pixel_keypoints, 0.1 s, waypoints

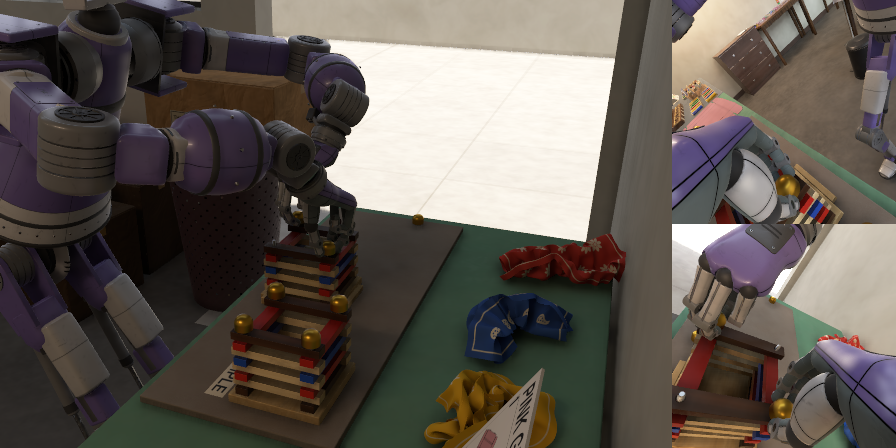R -15 38 1172, -1 92 38, 69 -27 67, 17, tips 16 32 124, 25 63 125, 7 65 125, -10 42 58. L -68 -15 1294, -1 92 39, 69 -28 67, 17, tips 15 -32 124, 24 -65 125, 5 -63 124, -10 -41 58. Base. Camera 634, 1 -92 -39

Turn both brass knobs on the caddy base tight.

R490430500483533508496531492t502523491i496486495m499486494r500500499 L461392499468485492456486507t503478491i498514495m500511496r500499498 B500500500
